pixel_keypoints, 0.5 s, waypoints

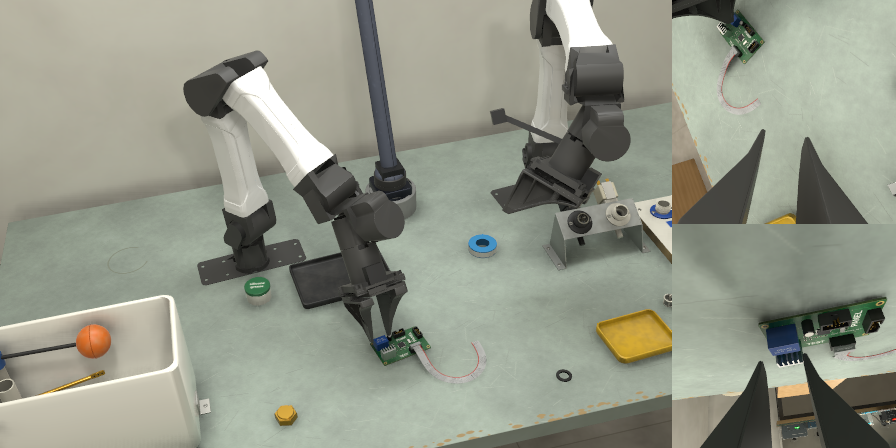R 68 174 1318, 31 95 2, 92 -31 26, 28. L 280 -30 1304, -42 84 35, 46 -14 88, 28. Camera 984, -8 -79 -61

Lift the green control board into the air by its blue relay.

R520568507530680506556665507 L712373500677468500669473500
